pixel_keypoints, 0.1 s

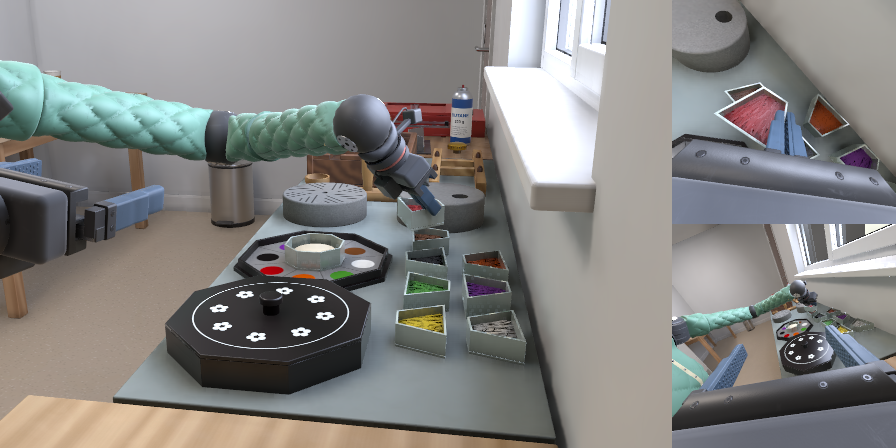R -206 -32 578, 31 -22 92, 94 20 -26, 110. L 160 -30 1177, 58 59 56, 52 26 -81, 2. Camera 437, 0 -95 -30

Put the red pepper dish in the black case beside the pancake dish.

R143488500188420500320465500 L524411483565480491558477487
